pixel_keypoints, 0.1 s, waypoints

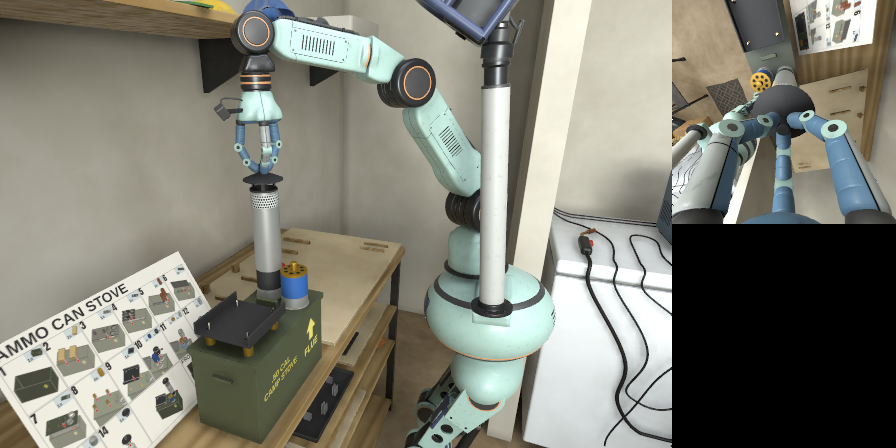R -153 -120 872, 2 94 33, -40 -30 87, 10, tips 0 -13 146, 11 6 146, -11 6 146. Base. Camera 659, 0 -94 -34

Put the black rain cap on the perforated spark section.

R421323499427413505424410495t500504498i495497498m505497498 B500500500
